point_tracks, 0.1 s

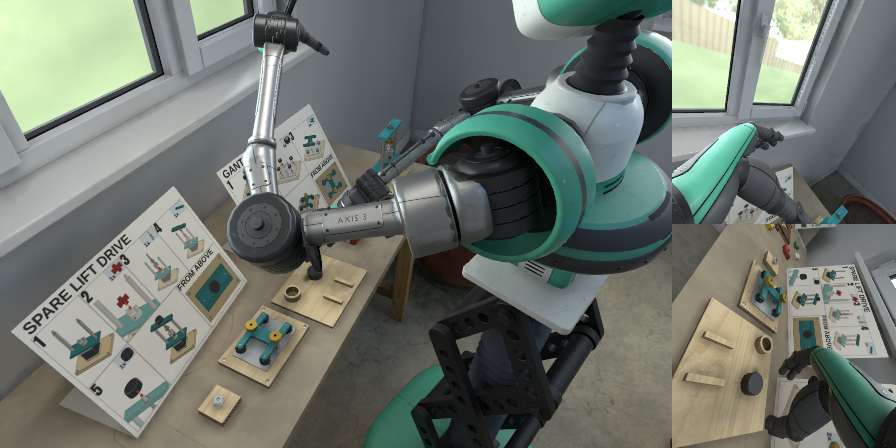R -43 63 1089, -27 49 83, -79 39 -48, 58, tips 15 10 124, 24 84 126, 6 84 125, -10 40 66, -21 39 60. L -68 -376 895, 49 -4 87, 74 54 -40, 96, tips 15 12 123, 21 -106 124, 4 -106 125, -13 -107 122, -28 -104 102. Base. Camera 844, 0 -76 -65
0: (329.9, 225.2, 0.989)
1: (330.0, 242.0, 1.108)
2: (304.6, 255.2, 1.070)
3: (0.015, 0.010, 0.124)
4: (0.024, 0.084, 0.126)
5: (0.006, 0.084, 0.125)
6: (-0.010, 0.040, 0.066)
7: (-0.021, 0.039, 0.060)
10: (264.1, 16.8, 0.791)
11: (322.2, 49.4, 0.872)
12: (281.7, 28.3, 0.918)
13: (0.015, 0.012, 0.123)
14: (0.021, -0.106, 0.124)
15: (0.004, -0.106, 0.125)
16: (-0.013, -0.107, 0.122)
17: (-0.028, -0.104, 0.102)
base: (0.000, 0.000, 0.000)

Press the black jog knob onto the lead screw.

0: (326.9, 235.7, 0.988)
1: (326.9, 250.2, 1.107)
2: (301.9, 264.8, 1.070)
10: (264.2, 16.8, 0.791)
11: (322.3, 49.4, 0.872)
12: (281.8, 28.2, 0.918)
